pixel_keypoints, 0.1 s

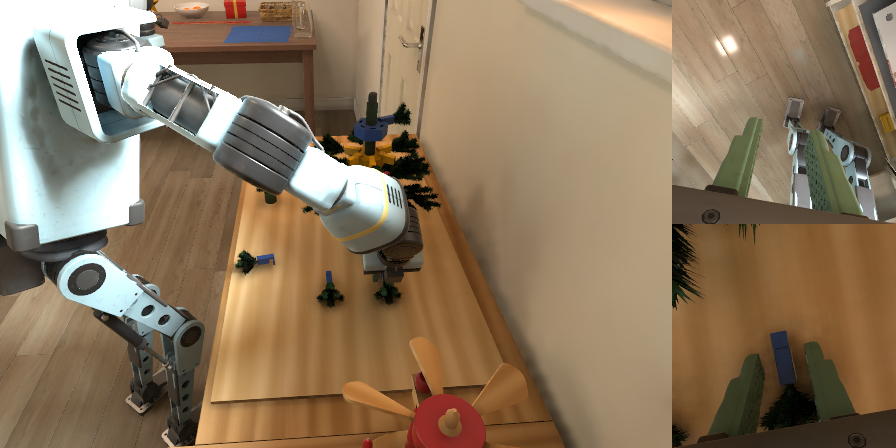R 105 109 948, -3 45 89, 100 -5 6, 32. L -537 -434 1317, 0 80 60, 80 36 -47, 34. Base. Camera 700, 0 -79 -61

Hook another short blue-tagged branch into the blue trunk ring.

R556544500543577501553576499 L308216500 B500500500
